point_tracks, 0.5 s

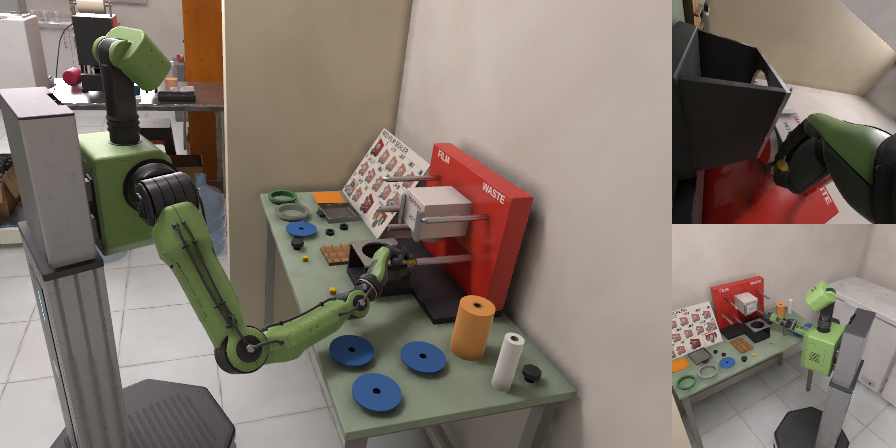R 190 101 1290, 90 1 43, -16 -92 35, 9, tips 15 34 124, 23 59 126, 6 58 125, -10 43 56. Base. Camera 775, 8 -89 -44
0: (367.5, 262.9, 1.239)
1: (408.7, 267.0, 1.285)
2: (406.4, 256.3, 1.295)
3: (0.015, 0.034, 0.124)
4: (0.023, 0.059, 0.126)
5: (0.006, 0.058, 0.125)
6: (-0.010, 0.043, 0.056)
base: (0.000, 0.000, 0.000)

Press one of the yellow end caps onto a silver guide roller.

0: (371.9, 262.4, 1.241)
1: (412.3, 264.7, 1.291)
2: (410.9, 257.3, 1.296)
3: (0.017, 0.044, 0.121)
4: (0.022, 0.050, 0.122)
5: (0.006, 0.054, 0.123)
6: (-0.010, 0.043, 0.055)
